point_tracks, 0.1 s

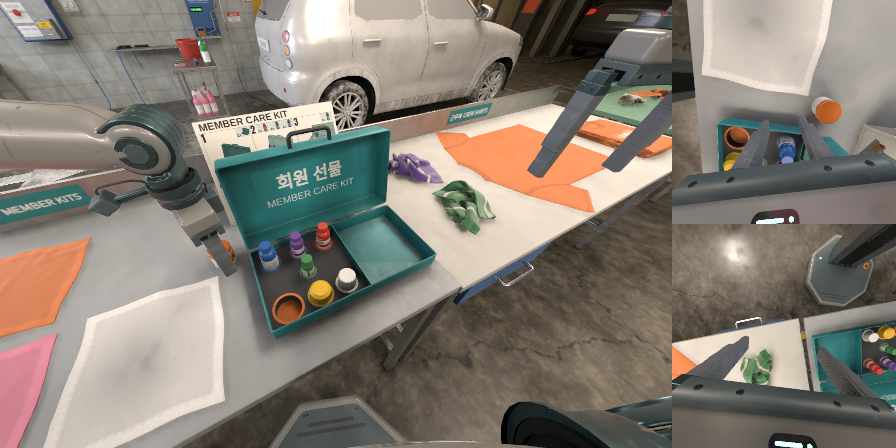R 393 -96 363, 0 71 70, -99 8 -9, 128. L -237 75 470, 2 71 71, -68 -51 53, 53. Base. Head -7 45. Camera 1350, 0 -71 -71
0: (651.0, 77.6, 0.279)
1: (617.6, 161.2, 0.370)
2: (535.5, 166.7, 0.357)
10: (196.0, 217.4, 0.385)
11: (215.3, 248.8, 0.489)
12: (229.5, 269.6, 0.451)
base: (0.000, 0.000, 0.000)
head: (-0.120, 0.781)

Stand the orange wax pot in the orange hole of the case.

0: (651.0, 77.6, 0.279)
1: (617.7, 161.2, 0.370)
2: (535.6, 166.8, 0.357)
10: (185.2, 207.0, 0.416)
11: (207.3, 237.3, 0.522)
12: (214.0, 259.0, 0.479)
